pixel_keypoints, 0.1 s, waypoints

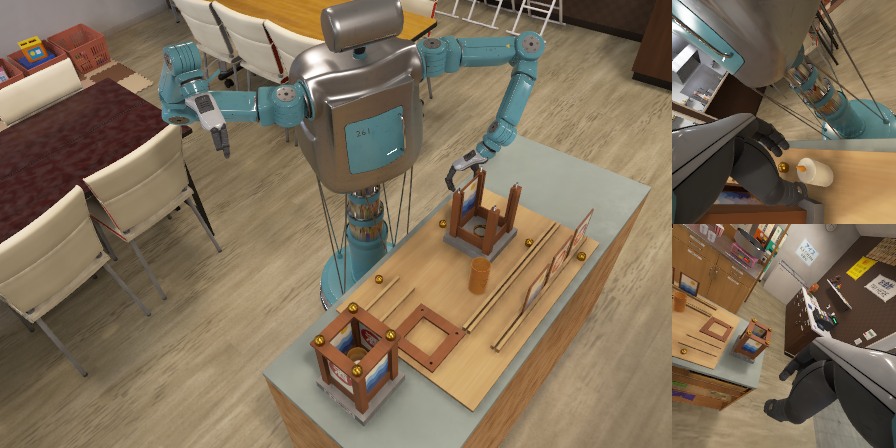R -275 -186 1239, 10 69 72, 42 63 -66, 20, tips 15 22 124, 15 71 126, 7 43 74. L 425 -130 1700, 10 78 62, 99 -9 -5, 53, tips 15 -13 124, 22 -81 125, 4 -80 125. Base. Camera 2101, -10 -68 -73

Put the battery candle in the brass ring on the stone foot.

R374323499385378502390394498t500500500i501500500m499500499 L626405513635448512613451512i500500500 B500500500
